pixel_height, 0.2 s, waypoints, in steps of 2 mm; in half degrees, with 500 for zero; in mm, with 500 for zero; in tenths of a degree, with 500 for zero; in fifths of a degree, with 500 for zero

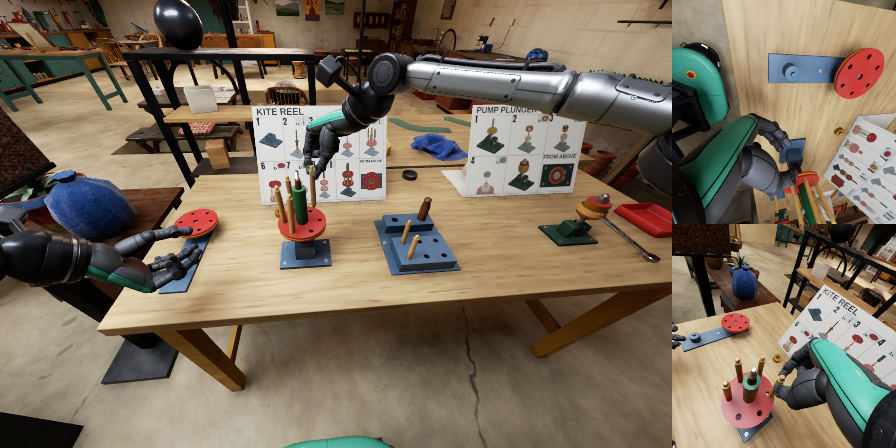R -44 238 420, -27 94 -21, -61 0 79, 0, tips 15 37 124, 16 60 125, 7 45 63, -10 43 56, -22 42 51. L -272 315 286, 67 14 73, 9 -99 10, 32, tips 15 -24 124, 24 -70 126, 6 -71 125, -10 -40 66, -22 -39 59. Base. Head -5 32. Camera 1248, 1 68 74, 100 -2 0

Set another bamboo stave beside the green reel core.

R308172503500500500500t501509497i501491497m500500500r500499500l500500500 L188241466t500500500i500500500m500501500r500501499l500500500 B500500500 E501499
